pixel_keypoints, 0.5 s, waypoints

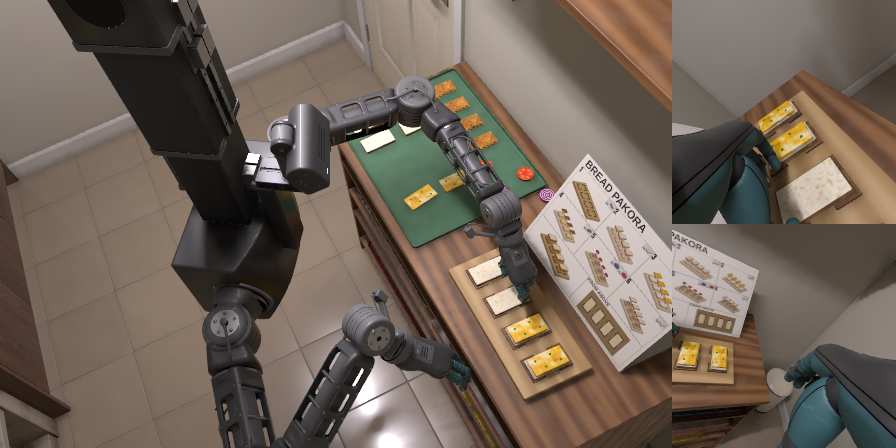R 188 280 1304, 15 52 84, 97 10 -23, 96, tips 15 -12 123, 21 106 124, 4 106 125, -13 107 122. L 431 151 1650, 14 51 85, -39 -76 52, 37, tips 15 -11 113, 15 -82 114, 6 -44 74, -10 -40 66. Base. Camera 2404, -14 -52 -84

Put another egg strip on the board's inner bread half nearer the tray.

R594680500 L646455567639482562649503565t500500500i500500500m499500499r500500500
